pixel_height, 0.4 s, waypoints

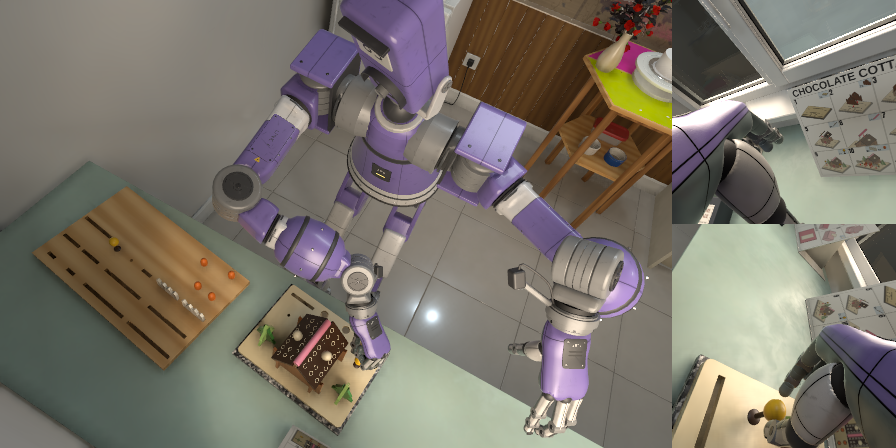R 200 983 313, -18 97 -19, 63 -3 -78, 15, tips 15 25 124, 15 68 126, 7 42 71, -10 40 65. L 385 661 176, 0 100 0, -3 0 100, 96, tips 15 12 123, 21 -106 124, 4 -106 125, -13 -107 122. Base. Camera 1057, 12 82 56, 99 -14 0

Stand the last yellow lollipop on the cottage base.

R362355083500500500501t499500500i500500500m499502502r500500501
